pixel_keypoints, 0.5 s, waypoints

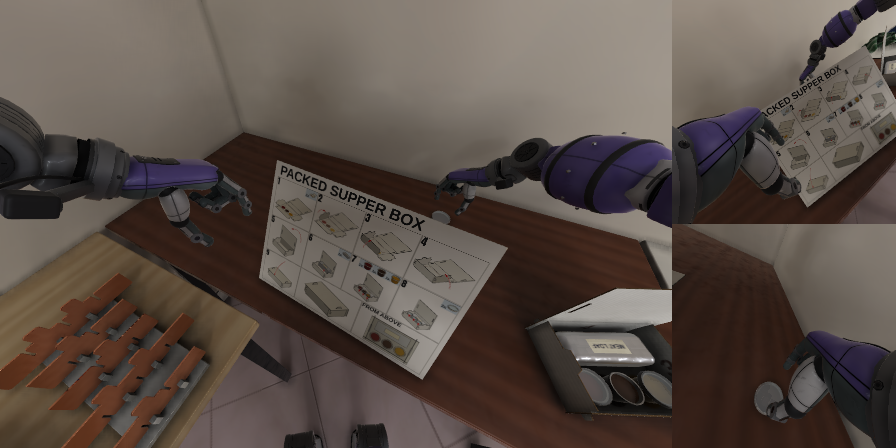R 325 -60 652, -9 69 72, -54 -64 54, 38, tips 15 10 124, 15 83 125, 6 44 74, -10 41 66. L -174 -1 357, 20 66 73, -65 65 -41, 38, tips 15 -10 124, 15 -83 125, 6 -43 74, -10 -40 66. Base. Head -5 50. Camera 1329, 0 -64 -77

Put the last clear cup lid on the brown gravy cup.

R627428539616489531598468536t500495500i500505500m500500500r500500500 L335400501t500500500i500500500m500500500r500500499 B500500500
